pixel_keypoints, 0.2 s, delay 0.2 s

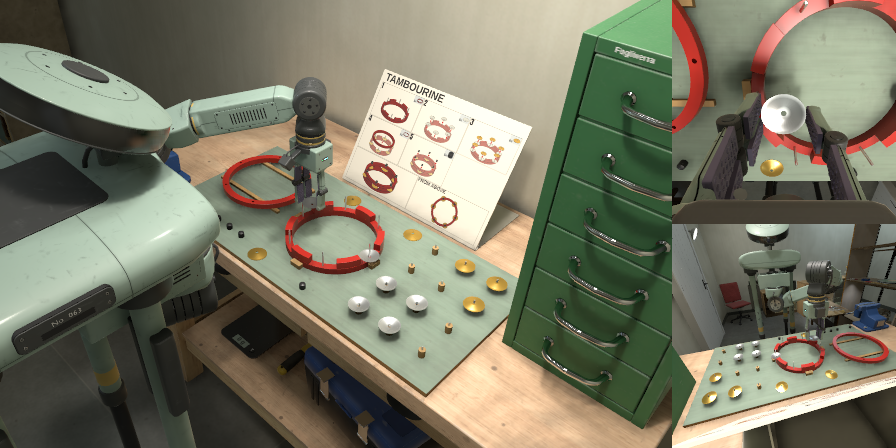R -55 -60 1419, -1 79 61, 72 43 -54, 43. Base. Camera 929, 1 -79 -62

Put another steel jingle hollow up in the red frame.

R465387519458447517475461520 B500500500
